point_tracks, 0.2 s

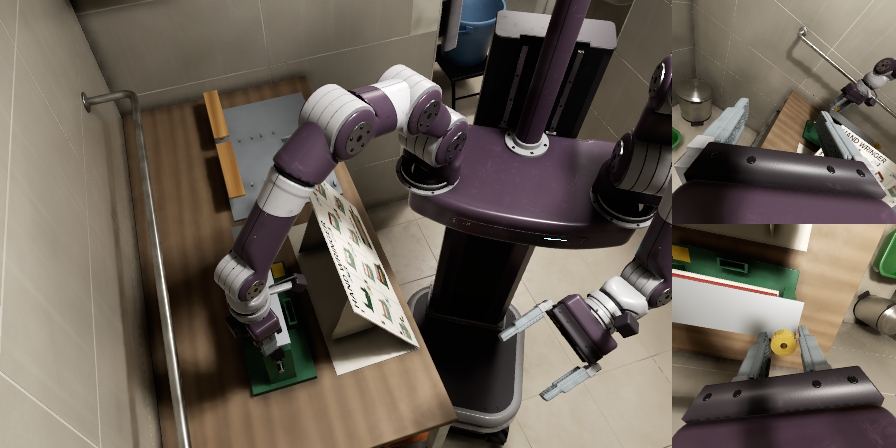R -137 211 1040, 3 59 81, 62 62 -48, 41. L 294 214 863, -83 56 1, -55 -81 21, 94. Base. Camera 1170, -3 -60 -80
0: (250.7, 306.6, 0.943)
1: (251.7, 325.3, 1.055)
2: (269.9, 348.9, 1.026)
10: (591.9, 318.8, 0.861)
11: (504.0, 331.0, 0.875)
12: (550.1, 395.2, 0.851)
base: (0.000, 0.000, 0.000)

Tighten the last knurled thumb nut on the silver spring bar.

0: (250.3, 307.1, 0.942)
1: (246.2, 330.9, 1.048)
2: (274.7, 343.5, 1.031)
